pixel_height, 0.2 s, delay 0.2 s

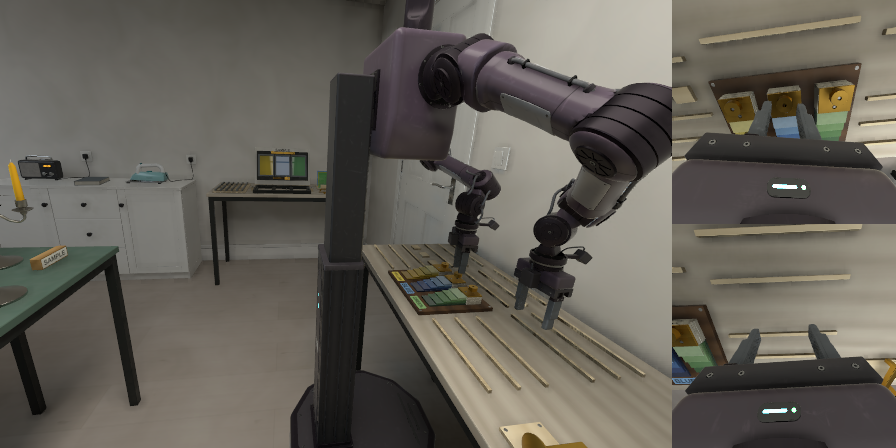R 479 384 623, 0 100 0, 21 0 -98, 69. L 419 396 908, 0 100 0, -4 0 -100, 36. Base. Camera 478, 1 28 96, 100 -4 0

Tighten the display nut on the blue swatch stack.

R532313095500500500500 L458270065500477500500
